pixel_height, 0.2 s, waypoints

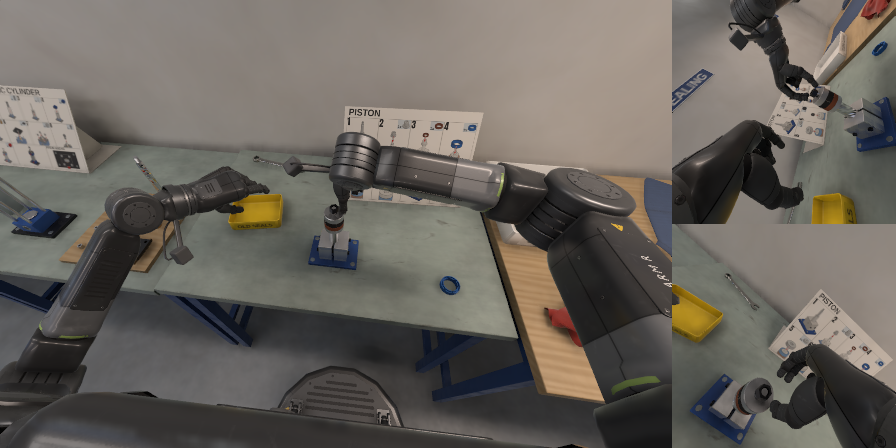R 18 430 413, 0 100 0, 4 0 100, 34, tips 14 22 124, 24 71 125, 7 71 125, -10 40 66, -21 39 60. L -197 419 408, 21 79 57, -83 46 -32, 43, tips 15 -7 125, 15 -86 126, 6 -44 74, -10 -40 66, -22 -39 60. Base. Head 6 50. Camera 639, 0 78 62, 100 0 0

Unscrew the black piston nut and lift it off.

R343202208500500500499t501500500i500499500m500500500r500500499l500500500 L252199220500500500499t500500500i500500500m500500500r500500500l500500500 B500500500
